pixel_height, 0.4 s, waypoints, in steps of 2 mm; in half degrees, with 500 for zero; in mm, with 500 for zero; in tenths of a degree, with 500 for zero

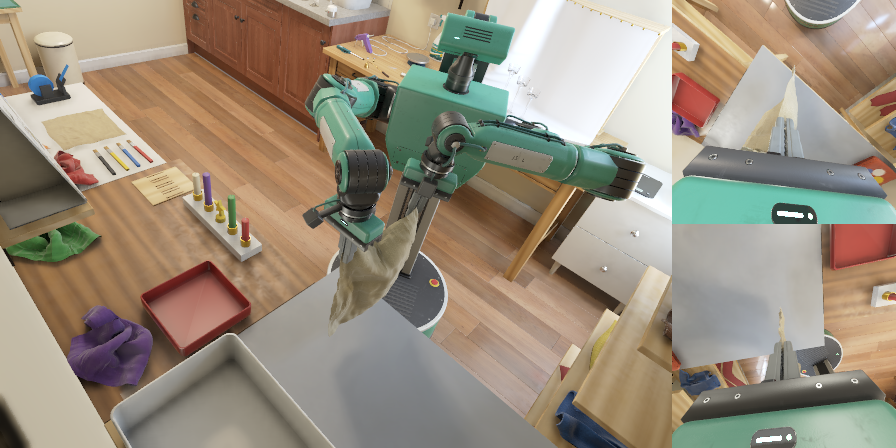R 105 593 562, 3 100 4, -70 0 71, 2. L 261 594 711, -13 99 -7, 96 11 -27, 2. Base. Camera 1727, 10 67 74, 99 -14 0

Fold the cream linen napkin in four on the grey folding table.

R344255567501501499498 L411214566498532494498 B500500500
